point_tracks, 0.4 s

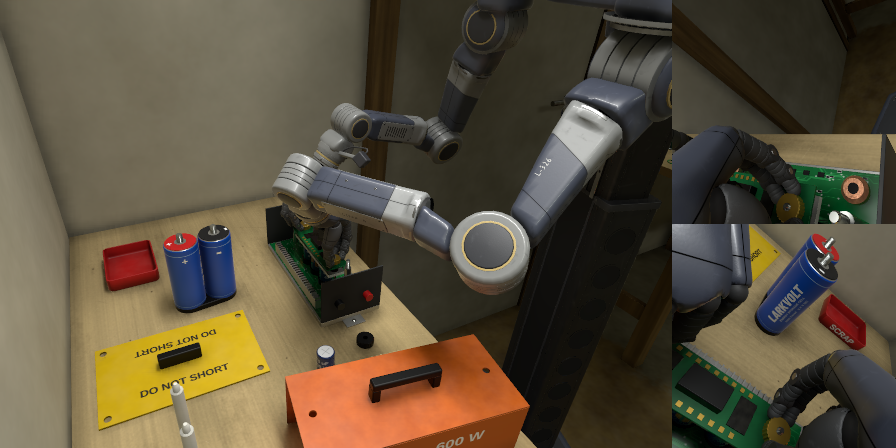R -68 -3 1007, -2 85 52, -90 22 -39, 16, tips 16 31 124, 24 61 124, 9 62 124, -9 40 60, -21 39 54. L -3 65 897, -2 86 51, -40 46 -80, 15, tips 14 -31 124, 24 -61 124, 7 -63 124, -10 -40 61, -21 -40 55. Base. Camera 611, 3 -86 -51
0: (303.3, 171.9, 0.945)
1: (311.6, 219.9, 1.014)
2: (296.6, 223.4, 1.000)
3: (0.016, 0.031, 0.124)
4: (0.024, 0.061, 0.124)
5: (0.009, 0.062, 0.124)
6: (-0.009, 0.040, 0.060)
7: (-0.021, 0.039, 0.054)
10: (335.1, 201.8, 0.836)
11: (329.9, 260.8, 0.883)
12: (337.2, 251.5, 0.911)
13: (0.014, -0.031, 0.124)
14: (0.024, -0.061, 0.124)
15: (0.007, -0.063, 0.124)
16: (-0.010, -0.040, 0.061)
17: (-0.021, -0.040, 0.055)
base: (0.000, 0.000, 0.000)

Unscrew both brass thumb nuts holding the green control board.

0: (303.6, 172.1, 0.945)
1: (305.3, 219.4, 1.016)
2: (302.9, 224.4, 0.998)
3: (0.015, 0.040, 0.121)
4: (0.023, 0.058, 0.124)
5: (0.006, 0.059, 0.124)
6: (-0.009, 0.040, 0.058)
7: (-0.021, 0.040, 0.051)
10: (335.4, 201.9, 0.836)
11: (336.6, 258.7, 0.890)
12: (331.2, 253.1, 0.905)
13: (0.017, -0.042, 0.121)
14: (0.022, -0.057, 0.123)
15: (0.006, -0.058, 0.123)
16: (-0.010, -0.041, 0.057)
17: (-0.021, -0.041, 0.052)
